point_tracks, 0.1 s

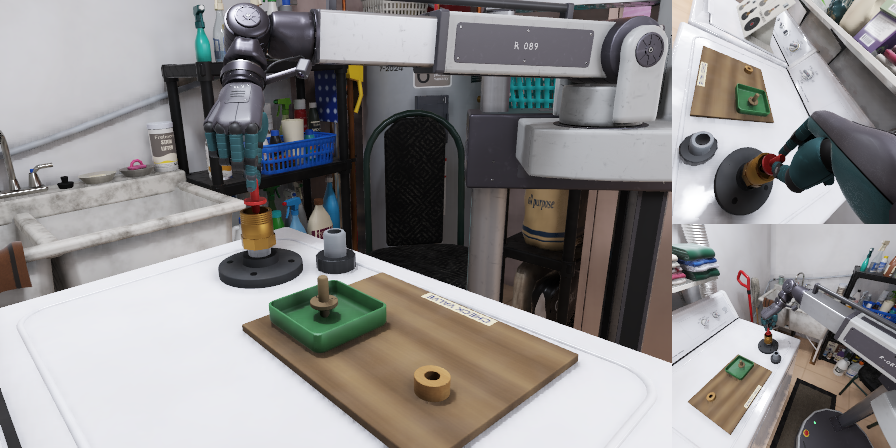R -117 -62 704, 4 95 30, -5 30 -95, 0, tips 15 39 122, 16 63 122, 6 34 78, -8 30 71, -17 31 63. Camera 287, -4 -95 -30
0: (244.2, 91.4, 0.668)
1: (253.5, 177.5, 0.714)
2: (250.6, 180.6, 0.695)
3: (0.015, 0.039, 0.122)
4: (0.016, 0.063, 0.122)
5: (0.006, 0.034, 0.078)
6: (-0.008, 0.030, 0.071)
7: (-0.017, 0.031, 0.063)

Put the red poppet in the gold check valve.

0: (244.4, 96.1, 0.670)
1: (253.7, 181.8, 0.715)
2: (250.8, 184.9, 0.696)
3: (0.015, 0.043, 0.121)
4: (0.016, 0.059, 0.121)
6: (-0.008, 0.029, 0.070)
7: (-0.017, 0.031, 0.064)
